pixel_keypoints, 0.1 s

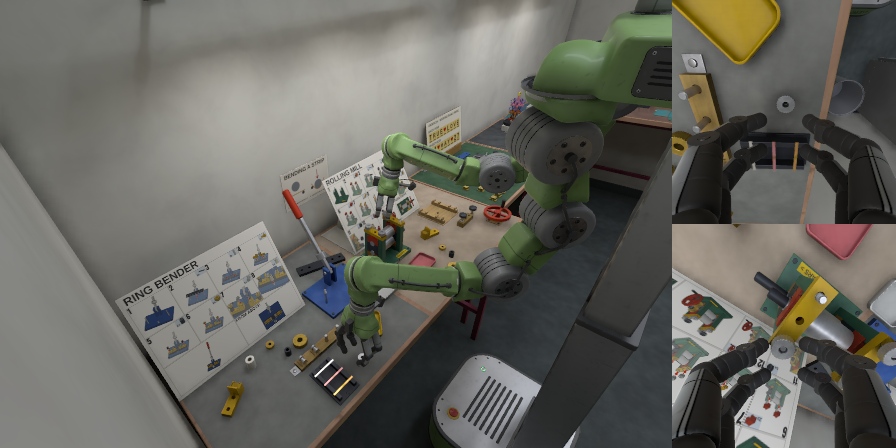R 167 -43 1215, -9 80 60, -16 58 -80, 30, tips 18 -23 146, 18 23 147, -18 22 147, -18 -23 146. L 54 331 880, -5 87 49, 70 37 -60, 35, tips 18 26 147, 18 -26 146, -18 -26 147, -18 26 146. Base. Camera 841, -7 -81 -58

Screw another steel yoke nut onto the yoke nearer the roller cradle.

R551437501543476498549488492t500500500i500500500m500500500r500500500 L523637500529699497511678503i500500500m500500500r500499500 B500500500
